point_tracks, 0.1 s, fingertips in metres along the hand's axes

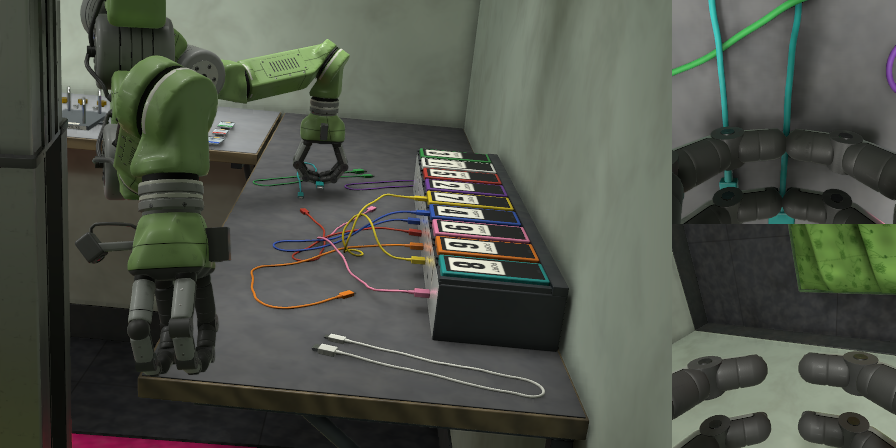R -145 139 800, 5 100 -8, 7 8 99, 15, tips 18 -16 130, 18 16 130, -18 15 130, -18 -16 130. L -36 -88 1850, -8 94 32, 99 5 9, 0, tips 18 8 131, 18 -6 131, -18 -8 131, -18 7 131. Base. Camera 523, 8 -95 -31
0: (171.8, 244.5, 0.810)
1: (171.6, 377.3, 0.782)
2: (181.1, 373.7, 0.817)
3 thumb: (0.018, -0.016, 0.130)
4 index: (0.018, 0.016, 0.130)
5 middle: (-0.018, 0.015, 0.130)
6 ring: (-0.018, -0.016, 0.130)
10: (321.9, 125.8, 1.812)
11: (322.6, 181.7, 1.851)
12: (313.2, 181.2, 1.849)
13 thumb: (0.018, 0.008, 0.131)
14 index: (0.018, -0.006, 0.131)
15 middle: (-0.018, -0.008, 0.131)
16 ring: (-0.018, 0.007, 0.131)
base: (0.000, 0.000, 0.000)

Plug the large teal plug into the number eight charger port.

0: (171.8, 244.6, 0.809)
1: (171.6, 377.5, 0.782)
2: (181.1, 373.8, 0.817)
3 thumb: (0.018, -0.016, 0.131)
4 index: (0.018, 0.015, 0.131)
5 middle: (-0.018, 0.015, 0.131)
6 ring: (-0.018, -0.016, 0.131)
10: (322.1, 125.8, 1.811)
11: (322.7, 181.8, 1.850)
12: (313.3, 181.3, 1.848)
13 thumb: (0.018, 0.003, 0.128)
14 index: (0.018, 0.000, 0.127)
15 middle: (-0.018, -0.002, 0.128)
16 ring: (-0.018, 0.001, 0.128)
